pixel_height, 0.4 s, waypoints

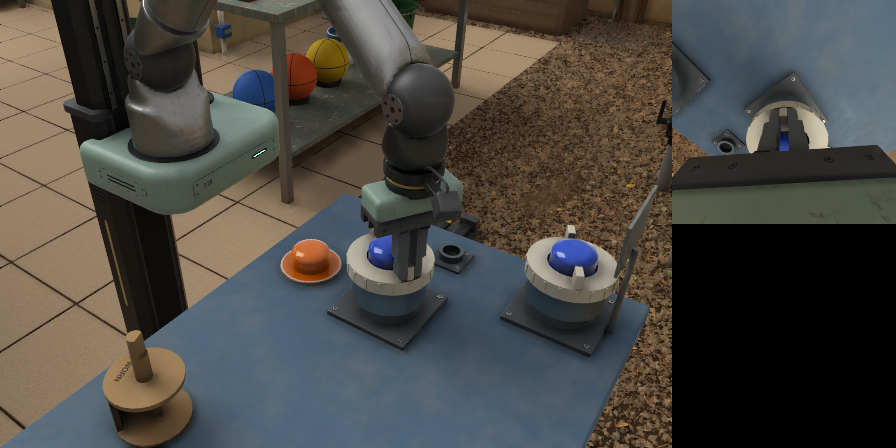R 87 498 635, 1 100 0, -93 1 -38, 9. Camera 606, 0 56 83, 100 1 0

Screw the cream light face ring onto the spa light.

R377265107500592500497
